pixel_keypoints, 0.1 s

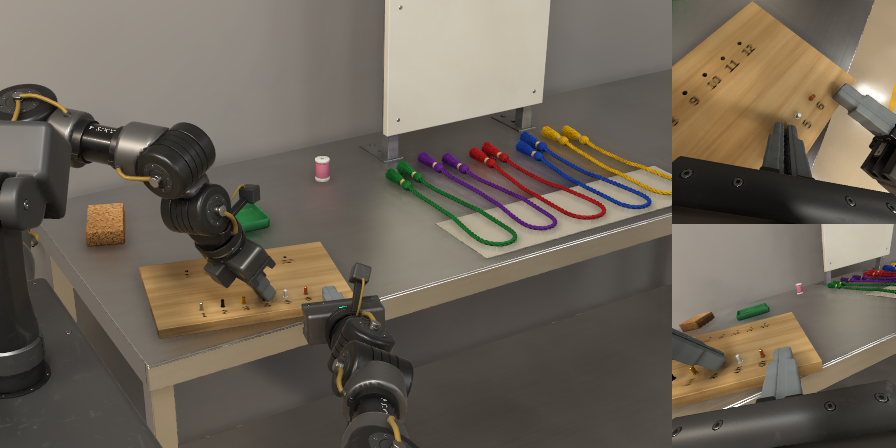R -9 106 1672, -20 -31 93, 98 -10 18, 0. L -107 99 1674, 40 58 71, 69 32 -65, 4. Camera 855, 0 -90 -44

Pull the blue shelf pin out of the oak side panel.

R511660503487619504503615504 L390525500433596500425589499
